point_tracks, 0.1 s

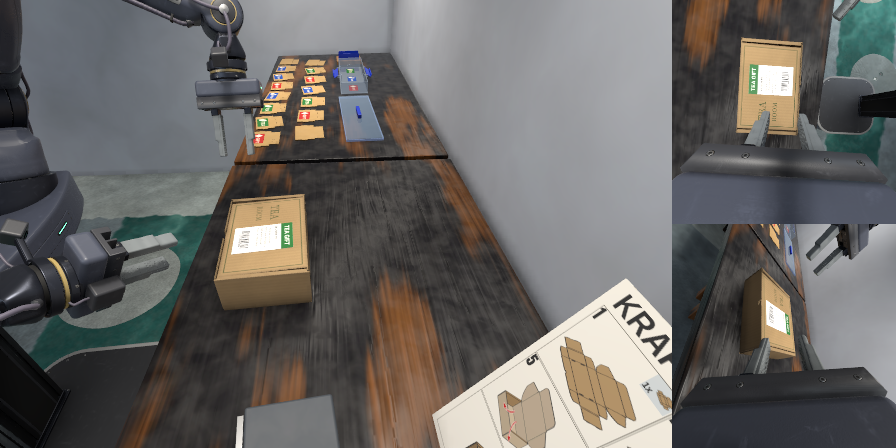R -255 43 535, 55 -20 81, 48 -72 -50, 40. L -186 -141 684, 6 97 23, -100 7 -5, 40. Base. Camera 1307, -2 -79 -61
0: (68.0, 279.1, 0.437)
1: (156.6, 265.8, 0.550)
2: (166.3, 237.7, 0.519)
10: (228.0, 80.4, 0.656)
11: (219.7, 149.2, 0.683)
12: (251.9, 147.3, 0.686)
base: (0.000, 0.000, 0.000)

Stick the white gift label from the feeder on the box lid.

0: (68.2, 278.4, 0.438)
1: (156.5, 265.2, 0.551)
2: (166.2, 237.2, 0.521)
10: (228.1, 80.6, 0.656)
11: (219.8, 149.3, 0.683)
12: (252.0, 147.5, 0.686)
